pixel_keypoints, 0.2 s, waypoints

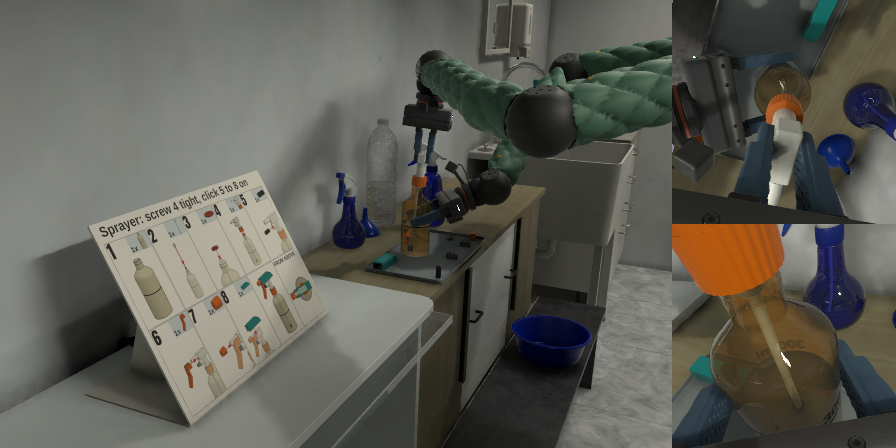R 192 -15 1637, -93 36 9, -2 -28 96, 71. L 209 -161 1594, -10 95 30, -95 -18 26, 17. Base. Camera 535, 0 -96 -28

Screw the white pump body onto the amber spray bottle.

R621463500578497503573484497 L602329496584400497592403500 B500500500
